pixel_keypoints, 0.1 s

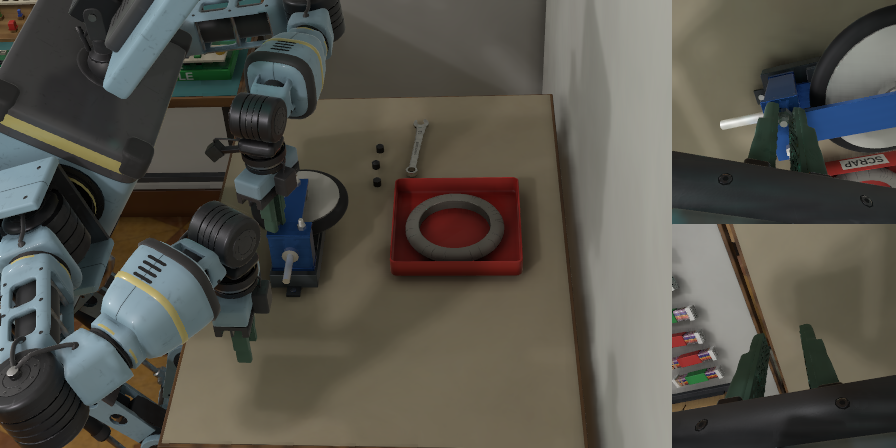R -126 168 1572, 8 75 66, 10 -67 74, 30. L -99 -5 1826, 9 74 66, 51 -60 61, 12. Base. Camera 1322, -9 -75 -66

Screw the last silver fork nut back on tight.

R398586500 L429409500444491496433497503 B500500500
